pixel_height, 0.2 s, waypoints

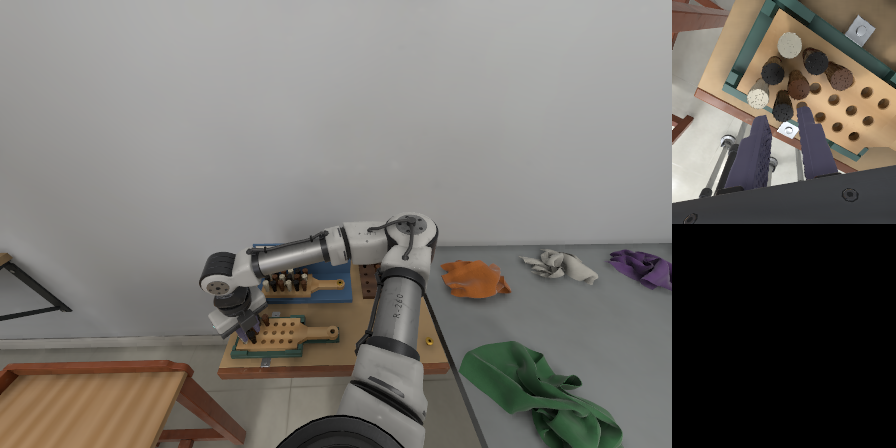R -218 558 289, 0 100 1, 69 -1 72, 23. Base. Camera 647, 0 60 80, 100 0 0

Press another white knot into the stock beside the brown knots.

R249325113500500500505
